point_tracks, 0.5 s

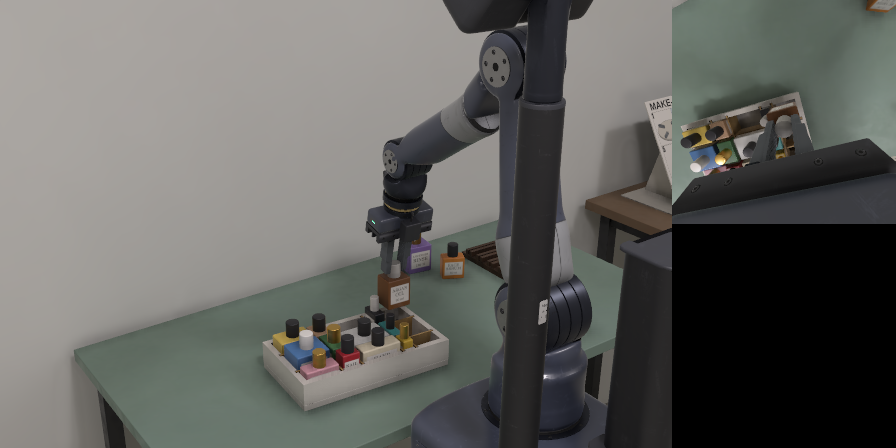R 106 73 1703, -7 84 54, 87 -21 44, 23. Base. Camera 899, -2 -92 -39
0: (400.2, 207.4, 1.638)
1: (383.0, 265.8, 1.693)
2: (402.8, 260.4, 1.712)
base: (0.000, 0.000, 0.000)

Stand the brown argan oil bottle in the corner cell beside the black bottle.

0: (400.1, 215.6, 1.643)
1: (388.2, 272.0, 1.704)
2: (397.4, 269.4, 1.713)
